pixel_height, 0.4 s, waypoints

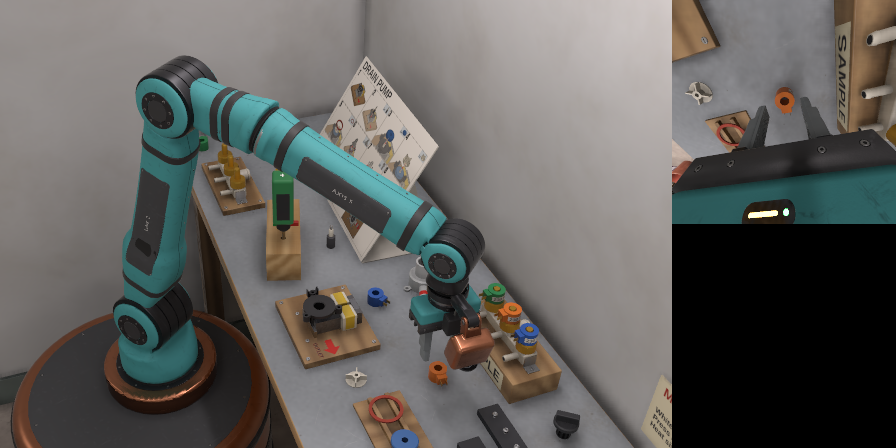R 203 1046 1024, 0 100 0, 94 0 33, 45. Camera 1112, 1 60 80, 100 -2 0

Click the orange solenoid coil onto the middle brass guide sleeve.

R437369019499505500500
